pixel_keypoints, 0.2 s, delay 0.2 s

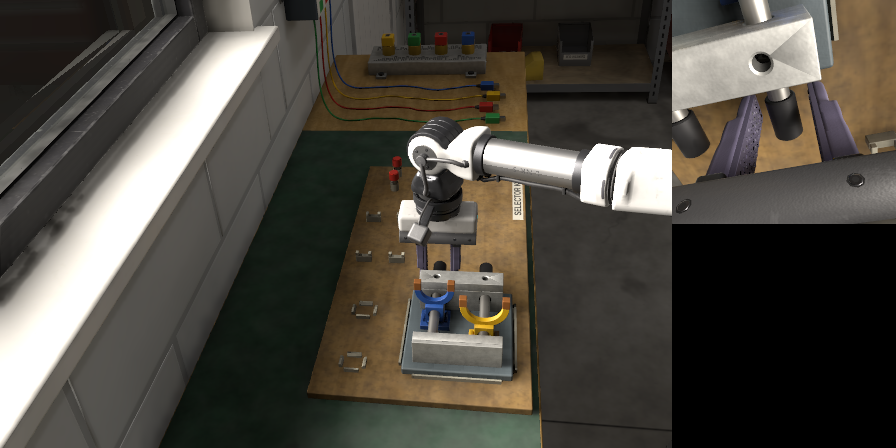R 158 76 1156, 9 82 57, -98 -3 20, 35. Camera 782, -9 -82 -57

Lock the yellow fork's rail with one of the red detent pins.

R600464501619561501584559501
